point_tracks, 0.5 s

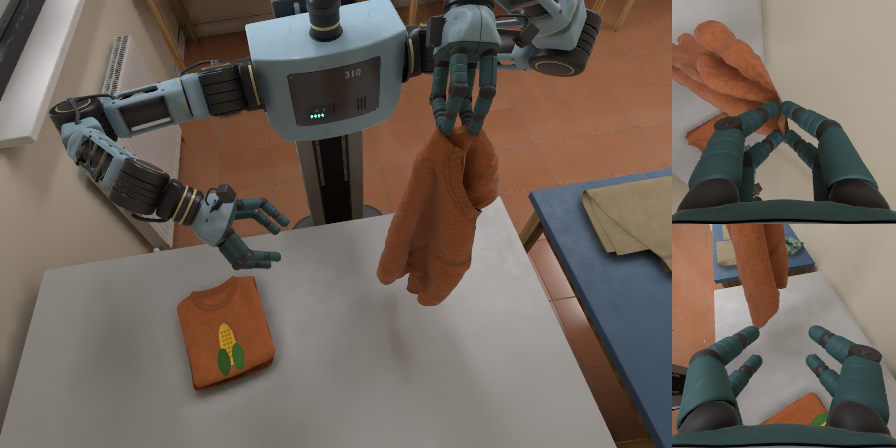R -108 30 679, 83 39 40, -13 83 -54, 50, tips 19 -33 131, 19 33 131, -19 34 131, -19 -34 131. L 158 -129 512, -3 99 16, 9 16 -98, 0, tips 19 4 132, 19 -11 132, -19 -7 132, -19 7 132. Base. Camera 1753, -6 -53 -84
0: (204.0, 212.6, 0.631)
1: (276.1, 223.6, 0.698)
2: (267.1, 259.0, 0.660)
3: (0.019, -0.033, 0.131)
4: (0.019, 0.033, 0.131)
5: (-0.019, 0.034, 0.131)
6: (-0.019, -0.034, 0.131)
10: (466.2, 22.6, 0.493)
11: (461.4, 121.6, 0.502)
12: (455.2, 123.0, 0.521)
13: (0.019, 0.004, 0.132)
14: (0.019, -0.011, 0.132)
15: (-0.019, -0.007, 0.132)
16: (-0.019, 0.007, 0.132)
base: (0.000, 0.000, 0.000)

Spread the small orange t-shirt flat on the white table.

0: (204.1, 212.5, 0.631)
1: (276.2, 223.5, 0.698)
2: (267.1, 259.1, 0.660)
4: (0.019, 0.034, 0.131)
10: (466.3, 22.5, 0.493)
11: (461.5, 121.4, 0.502)
12: (455.3, 122.9, 0.521)
13: (0.019, -0.026, 0.111)
14: (0.019, 0.030, 0.101)
15: (-0.019, 0.033, 0.100)
16: (-0.019, -0.033, 0.100)
